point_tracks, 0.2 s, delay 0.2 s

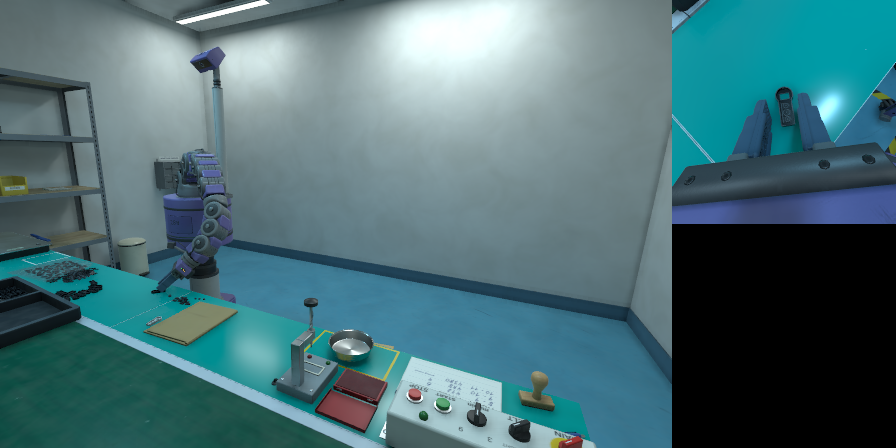R -652 231 1215, -72 69 -11, -35 -22 91, 32. Base. Camera 520, 1 -98 -21
0: (185.9, 262.1, 1.228)
1: (160.4, 287.3, 1.191)
2: (162.3, 281.9, 1.238)
base: (0.000, 0.000, 0.000)

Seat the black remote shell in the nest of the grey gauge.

0: (186.0, 262.7, 1.230)
1: (160.6, 287.6, 1.195)
2: (162.2, 282.8, 1.237)
